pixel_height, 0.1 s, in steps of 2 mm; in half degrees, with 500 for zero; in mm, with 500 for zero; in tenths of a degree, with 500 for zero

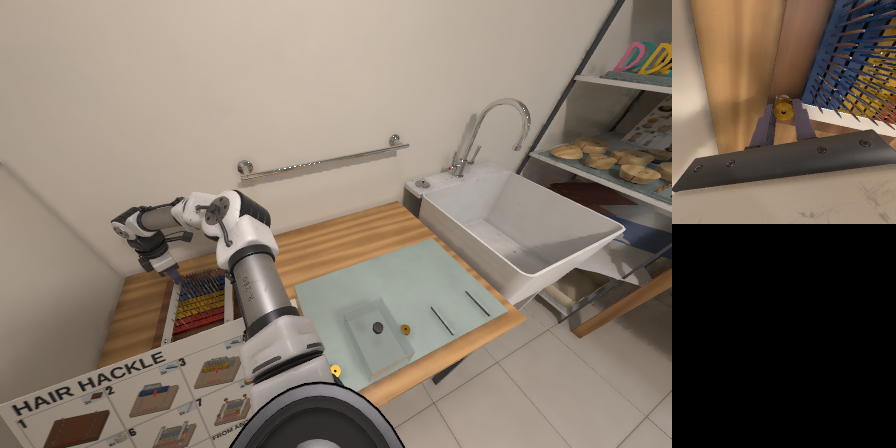R -502 591 418, 0 100 0, 73 0 -68, 24. Base. Camera 1416, 0 66 75, 100 0 0

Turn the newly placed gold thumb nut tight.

R175276412500501500515 B500500500
